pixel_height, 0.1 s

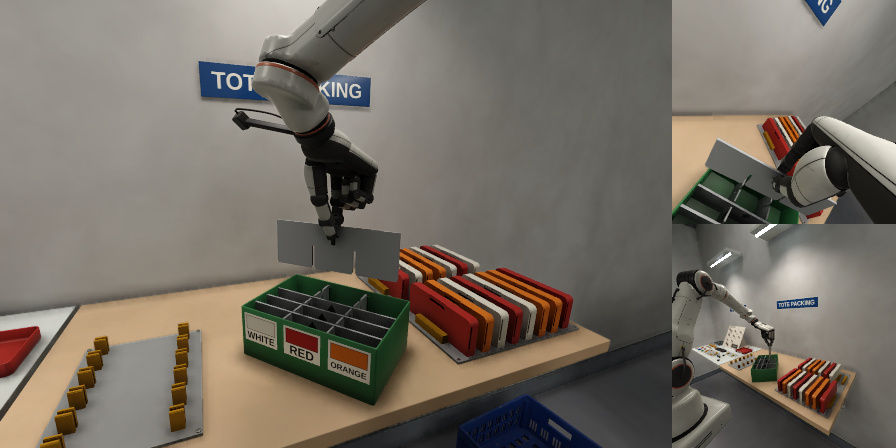R -1 162 620, 5 100 6, 51 -8 86, 0, tips 21 57 176, 23 76 178, 9 64 89, -14 60 80, -31 60 72. Base. Camera 395, 0 24 97, 100 -2 0

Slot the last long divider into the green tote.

R340240206500506498500t502517494i503484494m500500500r500500500l501499500
